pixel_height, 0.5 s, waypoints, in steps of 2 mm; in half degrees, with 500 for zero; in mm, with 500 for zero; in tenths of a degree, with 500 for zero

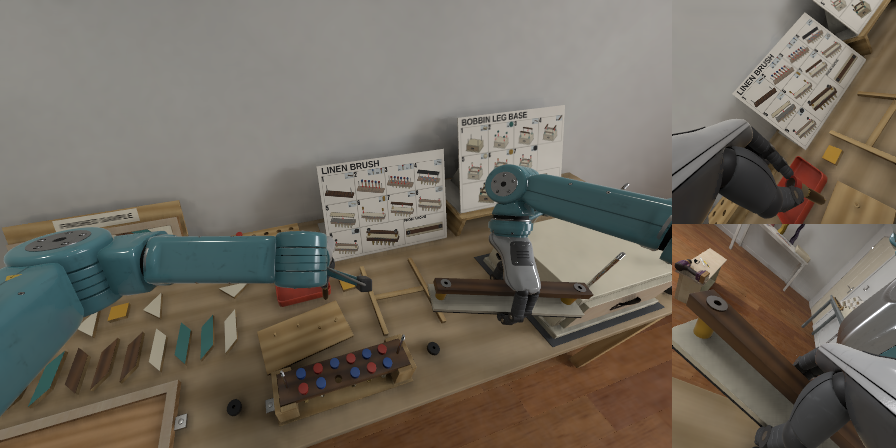R 319 454 280, 1 100 0, -4 0 -100, 50, tips 16 14 124, 21 79 126, 5 80 125. L -23 452 334, 1 100 5, -5 5 -100, 6, tips 15 -32 125, 16 -60 125, 7 -45 62. Base. Camera 1424, 0 67 74, 100 0 0

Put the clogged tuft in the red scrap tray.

R501299485500500501485t502524496i499486498m499493499 L324276486500500500494t501491498i500509497m500500500 B502504494
